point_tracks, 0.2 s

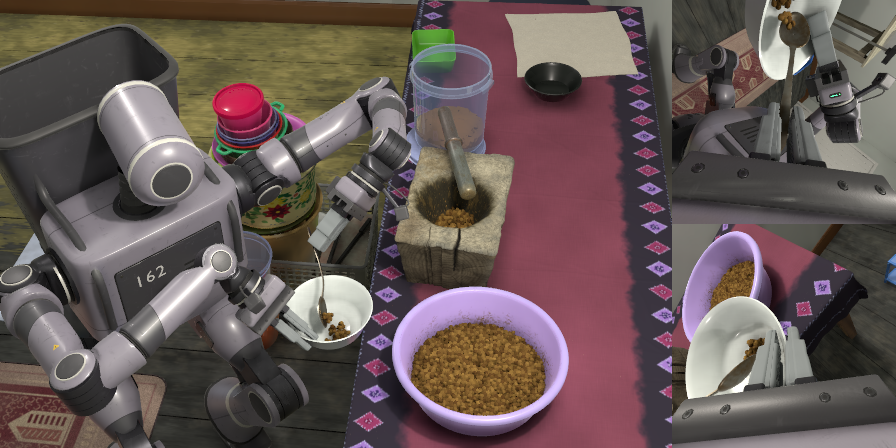R -51 200 1726, 73 64 23, -61 77 -18, 11. L -30 32 1786, -61 79 5, -28 -16 -95, 13. Camera 1492, -5 -73 -68
0: (253.7, 294.9, 1.698)
1: (311.1, 331.0, 1.728)
2: (300.2, 344.9, 1.723)
10: (359.0, 187.7, 1.780)
11: (315.7, 239.5, 1.770)
12: (321.2, 242.1, 1.801)

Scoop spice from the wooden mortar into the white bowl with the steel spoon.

0: (253.4, 294.5, 1.698)
1: (309.1, 332.8, 1.727)
2: (301.9, 342.1, 1.723)
10: (361.6, 191.2, 1.800)
11: (318.3, 240.1, 1.775)
12: (318.8, 242.0, 1.795)
